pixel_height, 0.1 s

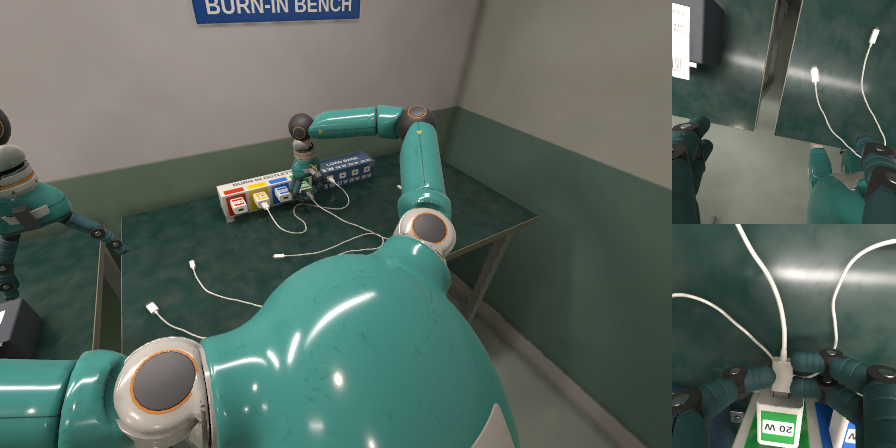R -75 550 840, 5 100 6, -82 8 -56, 10, tips 0 -15 129, 12 13 130, -12 11 130. L -427 374 360, 0 100 0, 79 0 61, 126, tips 0 75 145, 12 -74 147, -12 -74 147. Base. Camera 600, 1 62 79, 100 -2 0

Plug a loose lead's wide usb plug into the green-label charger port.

R306194050501500501490t500513492i500488494m500489494 L068264224500500500500
